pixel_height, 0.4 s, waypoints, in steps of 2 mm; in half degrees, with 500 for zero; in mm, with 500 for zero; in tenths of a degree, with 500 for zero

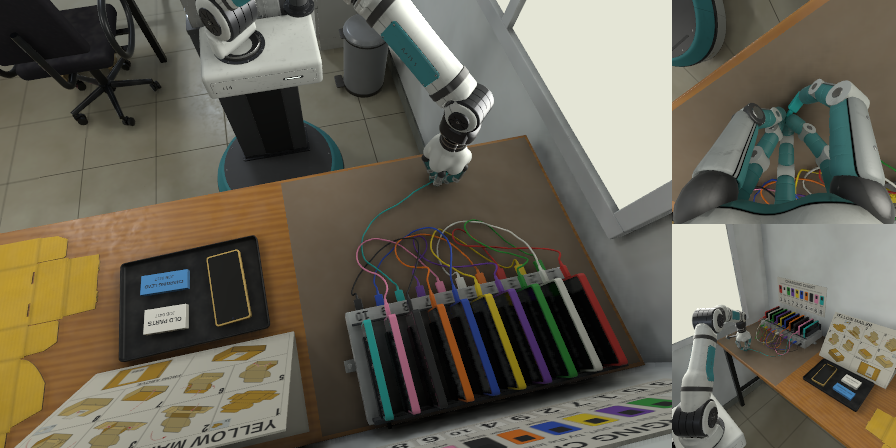R 241 760 448, 2 100 0, 31 0 -95, 4, tips 0 -10 146, 39 -12 146, 8 6 145, -2 10 150, -6 -2 150. Base. Camera 1599, -2 92 39, 100 2 0

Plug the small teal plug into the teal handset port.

R436173426507500492496t500507495i488503497m492494494r508481490l517505490
